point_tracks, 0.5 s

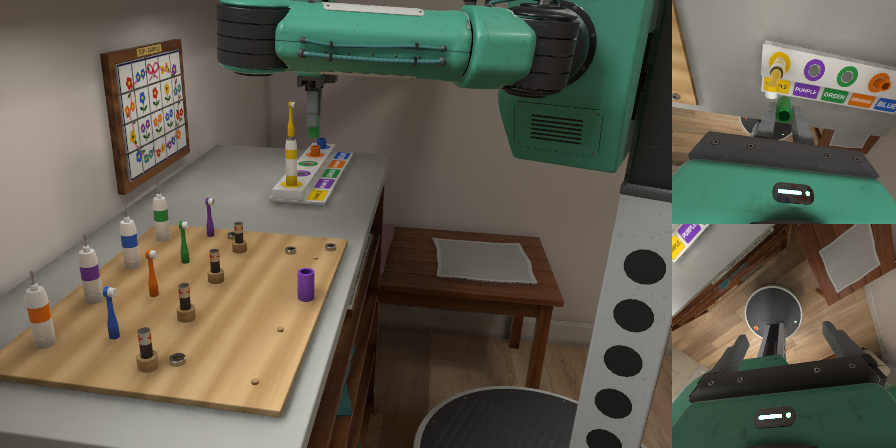R 310 -420 1288, -1 93 38, 53 -31 79, 110. L -45 -215 1215, -2 93 37, 18 -36 92, 23. Base. Camera 426, 2 -93 -38
0: (483.0, -29.4, 1.243)
1: (466.4, 32.2, 1.237)
2: (487.0, 28.9, 1.339)
10: (313.7, 58.4, 1.171)
11: (315.5, 116.6, 1.235)
12: (311.1, 120.6, 1.196)
base: (0.000, 0.000, 0.000)

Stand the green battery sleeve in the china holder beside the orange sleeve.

0: (483.1, -29.2, 1.244)
1: (466.6, 32.2, 1.237)
2: (487.0, 29.0, 1.340)
10: (310.2, 76.9, 1.304)
11: (312.0, 128.8, 1.365)
12: (308.5, 132.3, 1.331)
